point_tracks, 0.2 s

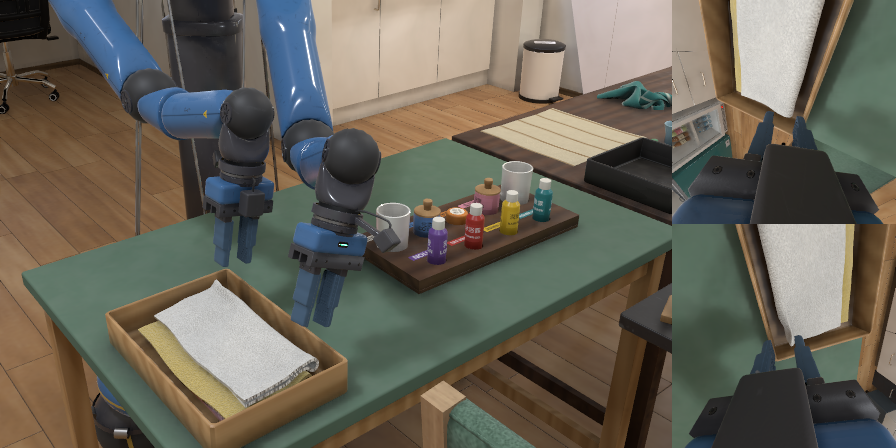R -159 48 1200, -13 94 31, -77 10 -63, 30. L -33 125 1057, -24 96 11, 72 10 69, 30. Base. Camera 1458, -1 -89 -46
0: (239.8, 180.0, 1.163)
1: (246.0, 252.1, 1.216)
2: (218.2, 256.1, 1.184)
10: (332.1, 229.9, 1.044)
11: (324.5, 314.8, 1.074)
12: (297.4, 314.2, 1.040)
base: (0.000, 0.000, 0.000)

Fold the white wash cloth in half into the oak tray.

0: (240.8, 171.3, 1.157)
1: (247.0, 244.0, 1.211)
2: (219.1, 247.8, 1.179)
10: (333.7, 220.4, 1.039)
11: (326.0, 306.0, 1.069)
12: (298.8, 305.1, 1.035)
